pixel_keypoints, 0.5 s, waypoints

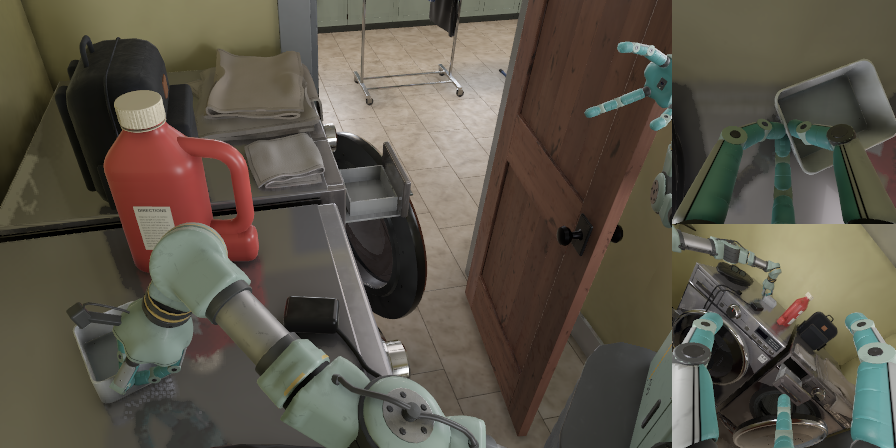R 508 -228 942, -92 30 -26, -40 -73 56, 142, tips 0 -82 147, 71 41 147, -71 41 147. L -276 205 718, -48 69 53, -61 -71 37, 3, tips 0 12 144, 6 -3 141, -7 -6 142. Camera 1963, 0 -77 -63

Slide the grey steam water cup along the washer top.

R835283500818349500754268500 L326637490295710490302726492t500492497i493504497m507506496
